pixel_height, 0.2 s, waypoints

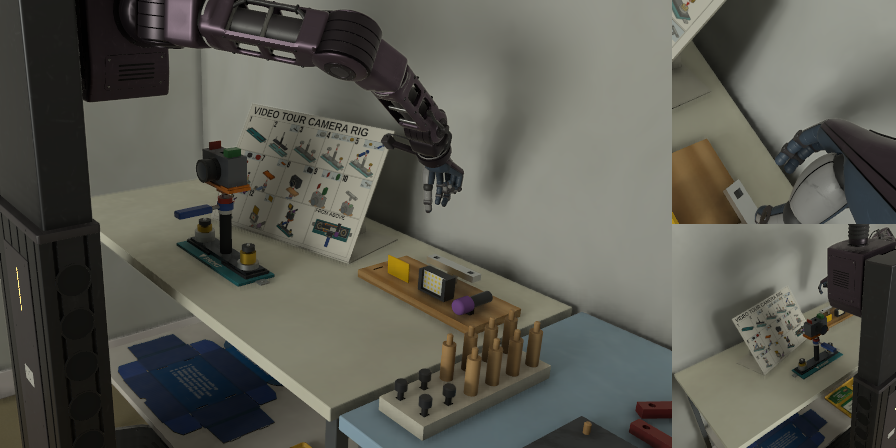R 211 458 1397, 0 100 0, 55 0 83, 40, tips 13 13 105, 20 66 105, 6 66 105, -8 34 55, -18 33 50. Base. Camera 636, 1 34 94, 100 -3 0

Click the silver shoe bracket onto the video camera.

R448223141499519499499t500500500i500500500m500501500r500500500l500500500 B500500500
